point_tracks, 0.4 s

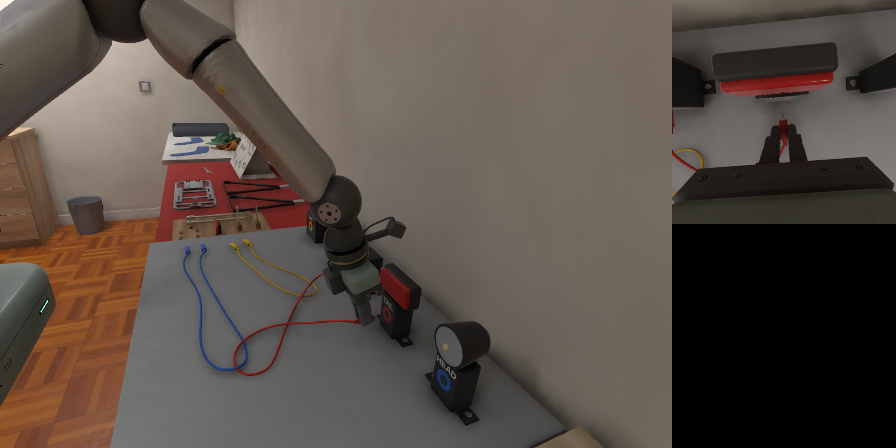R 48 159 606, 22 86 46, 38 36 -85, 11. Base. Camera 424, 4 -93 -37
0: (348.6, 258.1, 0.550)
1: (358.5, 308.5, 0.619)
2: (366.3, 318.7, 0.593)
base: (0.000, 0.000, 0.000)

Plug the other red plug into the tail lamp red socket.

0: (355.2, 256.5, 0.554)
1: (365.6, 308.4, 0.618)
2: (370.9, 315.0, 0.601)
